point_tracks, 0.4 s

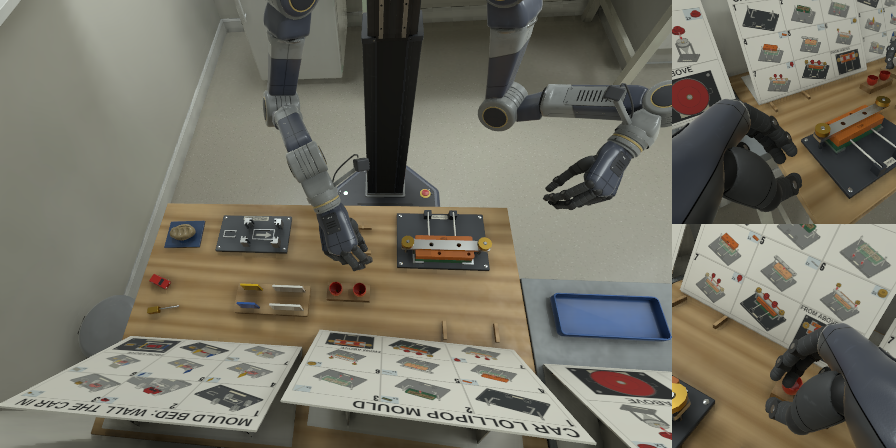R 62 66 780, 49 50 71, 5 80 -60, 16, tips 15 31 125, 24 62 125, 6 63 125, -9 40 66, -21 39 59. L 460 -66 748, -51 35 79, 29 -79 54, 16, tips 15 -31 124, 23 -62 125, 7 -62 125, -10 -40 66, -21 -39 60. Base. Camera 1647, -10 -46 -88
0: (336.4, 225.9, 0.694)
1: (362.2, 246.0, 0.791)
2: (363.7, 260.0, 0.769)
3: (0.015, 0.031, 0.125)
4: (0.024, 0.062, 0.125)
5: (0.006, 0.063, 0.125)
6: (-0.009, 0.040, 0.066)
7: (-0.021, 0.039, 0.059)
10: (615.8, 164.5, 0.653)
11: (551.2, 185.6, 0.757)
12: (552.0, 198.2, 0.738)
13: (0.015, -0.031, 0.124)
14: (0.023, -0.062, 0.125)
15: (0.007, -0.062, 0.125)
16: (-0.010, -0.040, 0.066)
17: (-0.021, -0.039, 0.060)
base: (0.000, 0.000, 0.000)

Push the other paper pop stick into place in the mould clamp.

0: (375.0, 212.7, 0.692)
1: (384.6, 231.7, 0.801)
2: (395.2, 242.0, 0.780)
6: (-0.010, 0.040, 0.065)
7: (-0.021, 0.038, 0.059)
10: (615.7, 164.4, 0.653)
11: (551.2, 185.6, 0.757)
12: (551.9, 198.2, 0.738)
17: (-0.022, -0.039, 0.060)
base: (0.000, 0.000, -0.001)
